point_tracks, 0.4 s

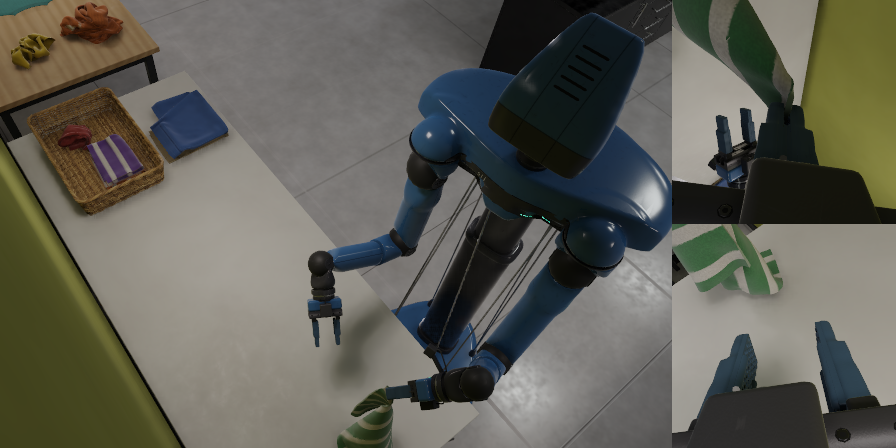R -25 335 1608, 8 100 5, -99 8 -12, 48. L 138 415 1378, -80 26 54, -59 -14 -79, 3. Base. Camera 2554, 8 -55 -83
0: (323.0, 298.5, 1.602)
1: (338.1, 338.7, 1.612)
2: (314.6, 341.3, 1.604)
10: (435.1, 387.0, 1.312)
11: (389.0, 392.6, 1.369)
12: (393.7, 391.7, 1.387)
base: (0.000, 0.000, 0.000)

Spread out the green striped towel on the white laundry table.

0: (324.2, 296.5, 1.609)
1: (340.1, 336.5, 1.615)
2: (316.8, 339.7, 1.605)
10: (443.4, 387.5, 1.281)
11: (394.8, 383.3, 1.340)
12: (398.8, 380.8, 1.357)
